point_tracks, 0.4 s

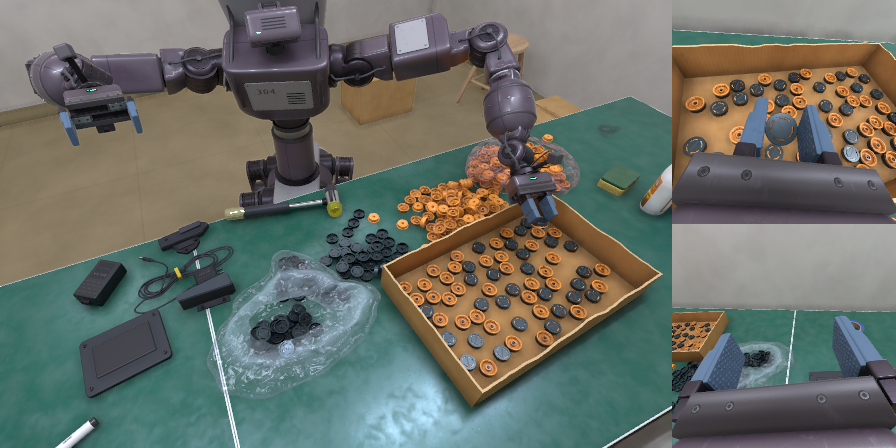R -417 -175 686, 51 67 -54, -85 31 -42, 94. L 492 -21 906, 16 89 -42, -99 14 -8, 33. Camera 816, -3 -68 -73
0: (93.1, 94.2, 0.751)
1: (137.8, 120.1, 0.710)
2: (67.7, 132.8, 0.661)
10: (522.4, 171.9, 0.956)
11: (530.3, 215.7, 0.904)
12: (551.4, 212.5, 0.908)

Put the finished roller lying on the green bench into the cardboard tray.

0: (93.1, 93.6, 0.751)
1: (137.8, 119.5, 0.710)
2: (67.6, 132.1, 0.661)
10: (529.1, 176.5, 0.941)
11: (542.6, 222.3, 0.898)
12: (559.3, 218.1, 0.904)
